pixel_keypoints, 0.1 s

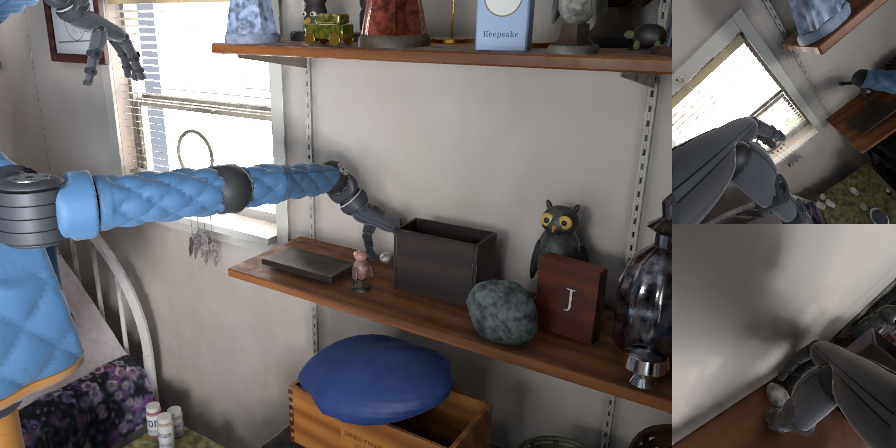R 113 68 1492, 8 91 41, 98 -1 -18, 42, tips 17 17 124, 26 75 125, 6 75 125, -15 76 121. L -452 -300 1349, 1 95 32, -59 27 -76, 96, tips 17 13 122, 29 -106 123, 6 -107 125, -18 -107 121. Camera 563, -2 -95 -32

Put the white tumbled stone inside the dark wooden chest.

R546472500537545500560545501t500505500i500495500m500495500r500495500 L271187500
